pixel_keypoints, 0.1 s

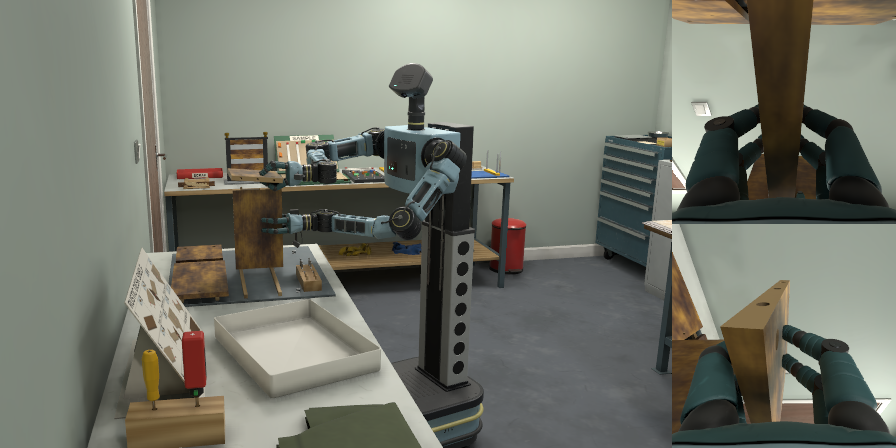R -248 -168 2268, -99 4 -15, 0 -97 -24, 9, tips 18 -22 130, 19 3 129, -19 2 129, -19 -23 130. L -253 1 2362, -98 5 -19, 19 23 -95, 8, tips 19 9 130, 19 -16 130, -19 -16 130, -19 9 131. Base. Camera 759, 0 -97 -24

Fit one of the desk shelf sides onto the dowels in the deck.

R462430503427436502426428503t500534481i500460461m500461460r500548465 L461497500428500502428498498t500468477i500547458m500546463r500456461
